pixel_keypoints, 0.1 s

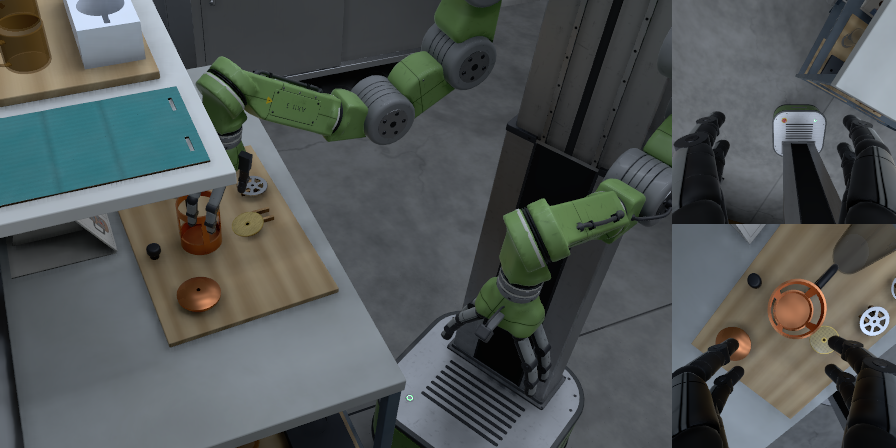R -210 -38 1331, -17 68 71, 36 -63 69, 100, tips 18 -58 147, 18 57 147, -18 57 147, -18 -57 147. L 239 195 1133, -7 72 69, -75 -49 44, 126, tips 18 74 147, 18 -74 147, -18 -74 147, -18 74 147. Base. Camera 1901, 4 -72 -69

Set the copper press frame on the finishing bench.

R376384504351487507393429505t500501500i500500500m500500500r500500500 L674614500 B500500500
